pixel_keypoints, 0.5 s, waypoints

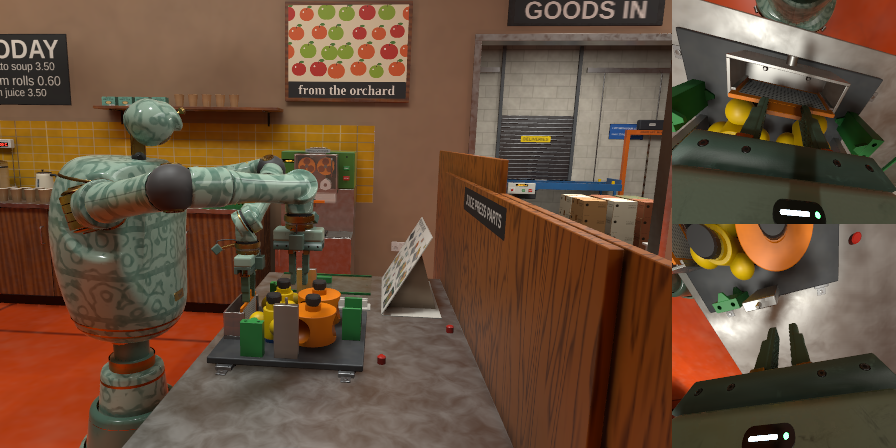R -85 128 1125, -1 99 17, 100 3 -9, 16. L -244 198 1353, -1 99 17, 9 -17 98, 43. Base. Camera 1418, 2 -99 -17

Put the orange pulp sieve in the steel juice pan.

R462506494454581495469582494 L411539499417595504409607495 B500501499
